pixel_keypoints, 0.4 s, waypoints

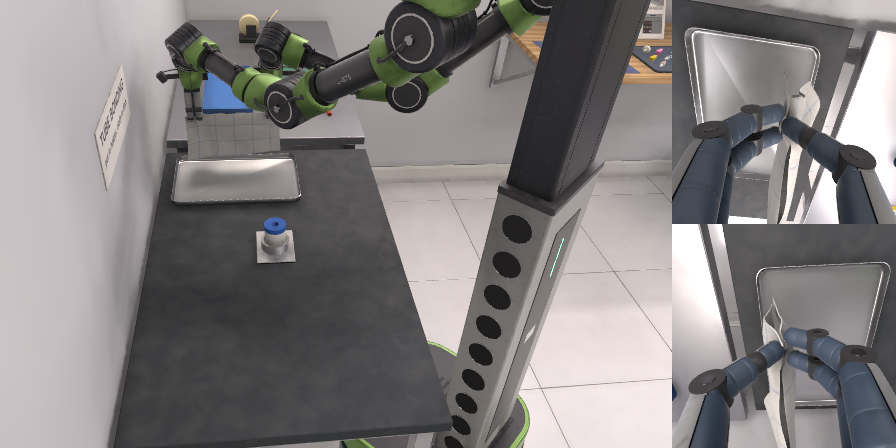R -175 -305 1655, -5 79 61, 18 61 -77, 0, tips 0 -8 143, 12 9 145, -12 9 145. L -376 -291 1621, -4 80 60, -18 -60 78, 0, tips 0 6 143, 12 -8 145, -12 -7 145. Base. Camera 949, 5 -79 -61

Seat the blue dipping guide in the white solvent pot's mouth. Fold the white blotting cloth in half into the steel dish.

R434301511434357512434361517t500506497i500495498m500495498 L354302515358358518358364519t500495498i500505498m500505498
